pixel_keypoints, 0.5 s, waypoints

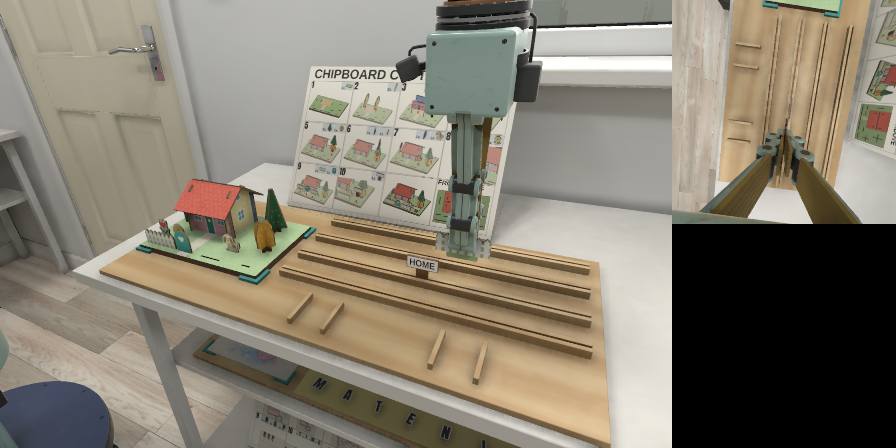R 164 11 527, 8 88 47, 46 -45 76, 2. Base. Camera 382, -6 -88 -47

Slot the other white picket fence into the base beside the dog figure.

R480346593484479588490471580 B500500500
